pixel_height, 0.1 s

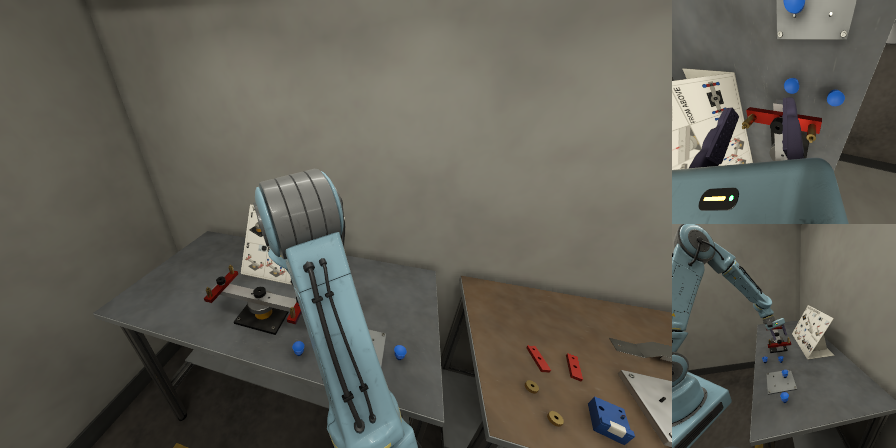R -52 557 559, 33 93 17, -5 20 -98, 55. Base. Camera 747, 0 50 87, 100 0 0

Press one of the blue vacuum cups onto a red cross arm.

R334304163493488488500 B500500500
